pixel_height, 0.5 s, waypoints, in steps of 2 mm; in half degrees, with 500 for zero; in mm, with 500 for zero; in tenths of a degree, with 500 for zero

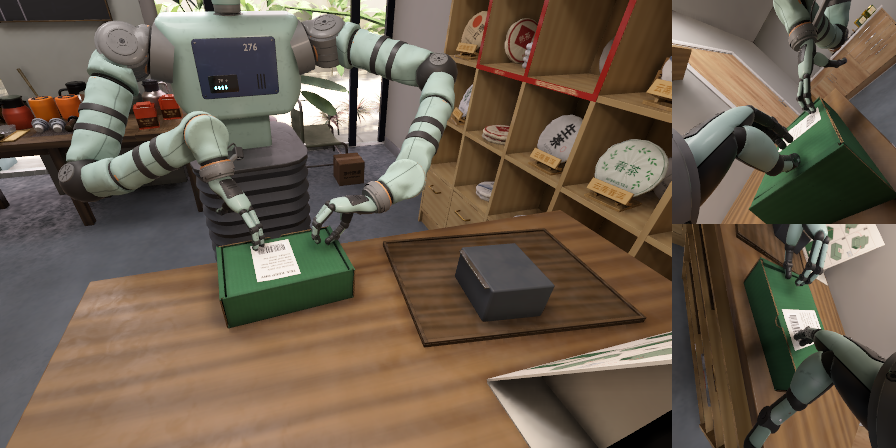R -205 402 582, -18 98 0, 73 13 -67, 81, tips 13 -31 89, 18 110 90, 2 111 91. L -26 389 540, -50 82 -27, 72 57 39, 17, tips 12 -25 104, 18 -54 105, 3 -55 105. Base. Camera 1336, 0 55 83, 100 0 0

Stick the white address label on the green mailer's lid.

R260227466501500501500t499500500i499500500m503499500 L323240469500500500525t498525501i501500500 B500500500
